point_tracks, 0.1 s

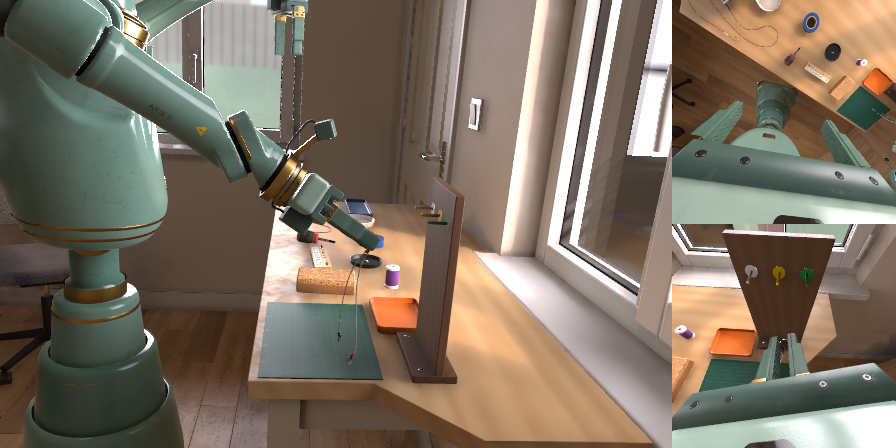R 41 20 742, 79 56 24, 25 6 -97, 12. L -105 -381 1205, -6 96 26, 39 26 -88, 110. Camera 1279, 6 -96 -26
0: (293.6, 186.8, 0.713)
1: (362.1, 237.1, 0.758)
2: (369.5, 239.2, 0.727)
10: (288.8, -10.4, 1.173)
11: (296.6, 48.1, 1.148)
12: (277.9, 49.0, 1.262)

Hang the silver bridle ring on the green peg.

0: (287.9, 187.9, 0.704)
1: (368.4, 223.2, 0.742)
2: (373.0, 226.9, 0.715)
10: (288.7, -10.4, 1.173)
11: (296.6, 48.1, 1.147)
12: (277.8, 48.9, 1.262)
